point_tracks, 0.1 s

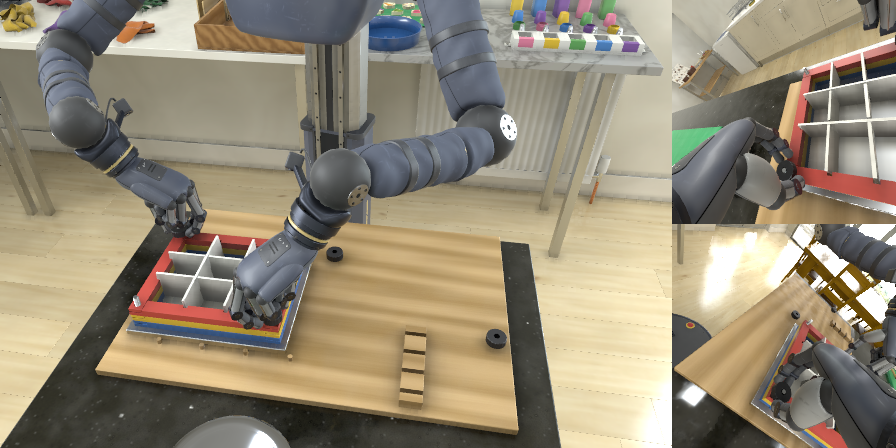R -260 3 901, 2 78 62, 100 4 -8, 20, tips 13 30 124, 24 62 125, 7 66 126, -9 41 62, -21 40 55. L -92 120 750, 2 78 63, 90 -29 33, 27, tips 23 -25 124, 23 -66 125, 6 -67 125, -10 -43 56, -22 -42 51. Base. Camera 635, -2 -78 -62
0: (162.5, 163.1, 0.827)
1: (166.4, 224.4, 0.903)
2: (189.7, 225.4, 0.900)
3: (0.013, 0.030, 0.124)
4: (0.024, 0.062, 0.125)
5: (0.007, 0.066, 0.126)
6: (-0.009, 0.041, 0.062)
7: (-0.021, 0.040, 0.055)
10: (259.1, 244.2, 0.674)
11: (284.3, 304.1, 0.757)
12: (252.1, 315.8, 0.742)
13: (0.023, -0.025, 0.124)
14: (0.023, -0.066, 0.125)
15: (0.006, -0.067, 0.125)
16: (-0.010, -0.043, 0.056)
17: (-0.022, -0.042, 0.051)
base: (0.000, 0.000, 0.000)

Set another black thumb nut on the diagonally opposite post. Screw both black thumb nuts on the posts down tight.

0: (160.5, 163.6, 0.826)
1: (170.8, 223.1, 0.906)
2: (181.4, 227.8, 0.895)
3: (0.017, 0.046, 0.119)
4: (0.022, 0.054, 0.123)
5: (0.006, 0.053, 0.121)
6: (-0.010, 0.041, 0.059)
7: (-0.021, 0.040, 0.053)
10: (260.1, 244.5, 0.674)
11: (280.3, 299.9, 0.764)
12: (257.1, 322.0, 0.733)
13: (0.017, -0.025, 0.125)
14: (0.023, -0.069, 0.125)
15: (0.006, -0.069, 0.126)
16: (-0.010, -0.041, 0.063)
17: (-0.021, -0.040, 0.057)
base: (0.000, 0.000, 0.001)
